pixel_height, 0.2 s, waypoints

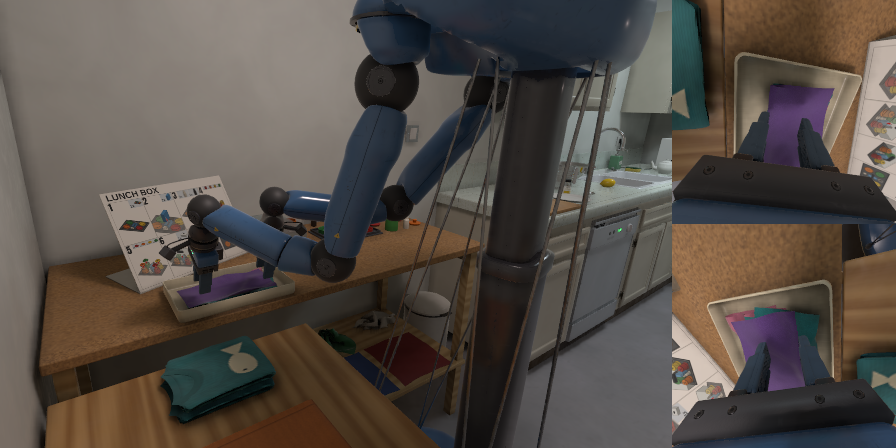R -192 443 1009, -19 94 27, 52 33 -79, 40. L -337 444 913, -19 94 28, -52 -33 79, 39. Base. Camera 516, 1 29 96, 100 -2 0

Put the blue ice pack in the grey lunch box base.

R264259092488500491508 L202272092488500492508 B500500500
